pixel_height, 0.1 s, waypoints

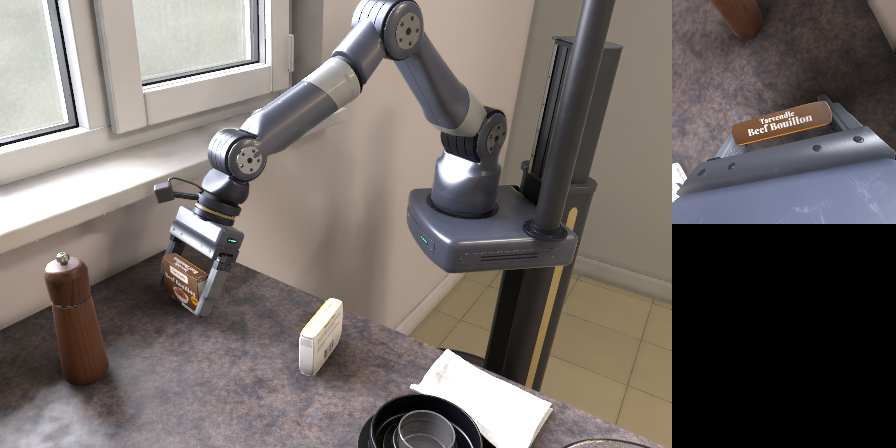R -211 482 706, -34 87 -36, -73 0 68, 94. Camera 518, 2 45 89, 100 -4 0

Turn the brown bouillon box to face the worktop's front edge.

R188299023499483500498
